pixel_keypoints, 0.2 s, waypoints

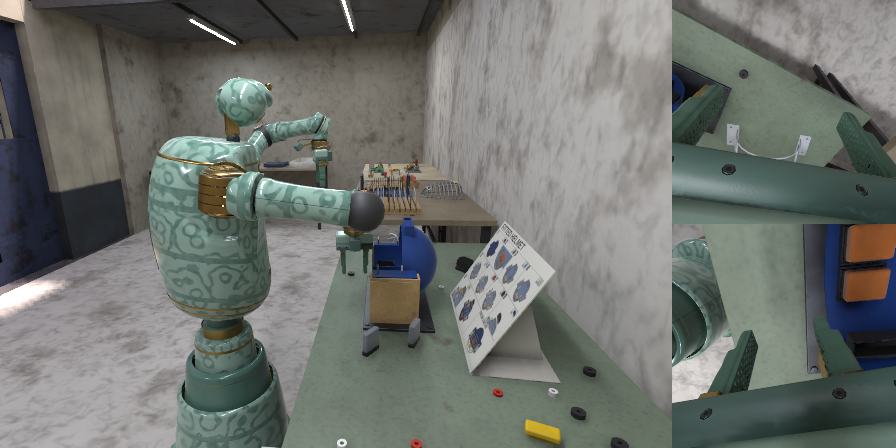R 58 141 1183, 3 95 30, 100 -3 2, 55. L -58 -163 1450, 2 97 25, -15 -25 96, 110. Base. Camera 1327, -2 -97 -26

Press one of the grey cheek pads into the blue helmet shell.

R508513460494569460522566468 L483387500482431500486439500 B500500500
